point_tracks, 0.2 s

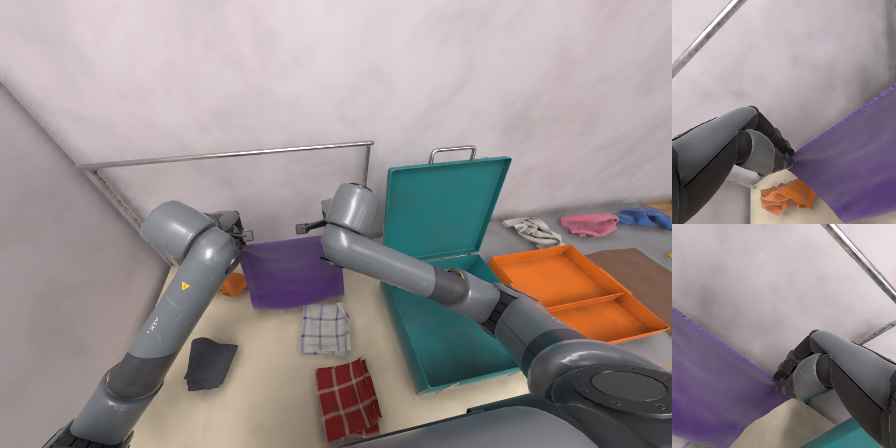R -11 19 583, -2 63 77, -18 -76 62, 0, tips 15 40 124, 24 52 125, 6 52 126, -13 48 121. L -240 49 554, -2 63 77, 18 76 -62, 0, tips 16 -39 125, 24 -52 125, 6 -51 125, -13 -48 121. Base. Head -10 45. Camera 681, 0 -71 -71
0: (331.0, 196.9, 0.490)
1: (331.5, 233.4, 0.577)
2: (330.2, 227.4, 0.589)
3: (0.015, 0.040, 0.124)
4: (0.024, 0.052, 0.125)
5: (0.006, 0.052, 0.126)
6: (-0.013, 0.048, 0.121)
10: (219.2, 210.0, 0.461)
11: (237.4, 246.3, 0.548)
12: (238.2, 239.7, 0.560)
13: (0.016, -0.039, 0.125)
14: (0.024, -0.052, 0.125)
15: (0.006, -0.051, 0.125)
16: (-0.013, -0.048, 0.121)
base: (0.000, 0.000, 0.000)
head: (-0.174, 0.786)

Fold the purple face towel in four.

0: (329.8, 198.6, 0.510)
1: (330.5, 233.0, 0.598)
2: (329.3, 227.1, 0.611)
3: (0.019, 0.061, 0.116)
4: (0.023, 0.041, 0.120)
5: (0.006, 0.043, 0.122)
6: (-0.012, 0.048, 0.121)
10: (222.9, 210.9, 0.481)
11: (239.8, 245.1, 0.569)
12: (240.4, 238.7, 0.581)
13: (0.019, -0.062, 0.116)
14: (0.023, -0.037, 0.120)
15: (0.006, -0.044, 0.122)
